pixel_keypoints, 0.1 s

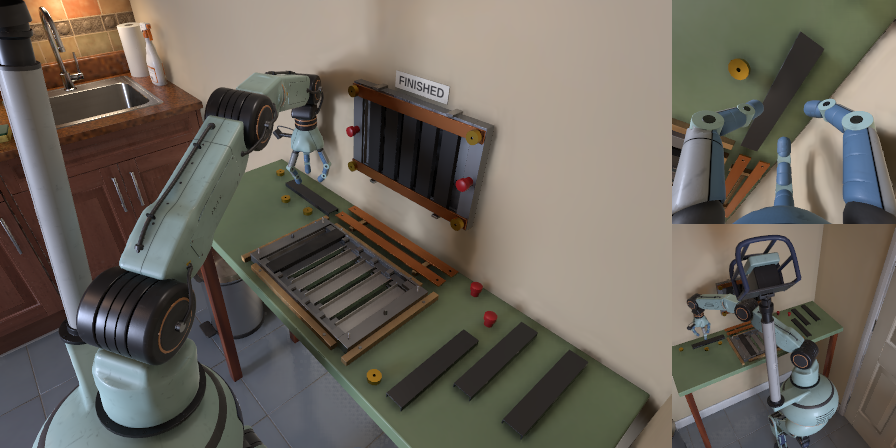R -78 -141 1221, 1 80 60, 78 -38 50, 53, tips 0 -35 147, 30 17 146, -30 17 146. Base. Camera 677, -2 -80 -59

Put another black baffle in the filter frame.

R470370502461434500483421504t500498500i502501500m498501500 B500500500
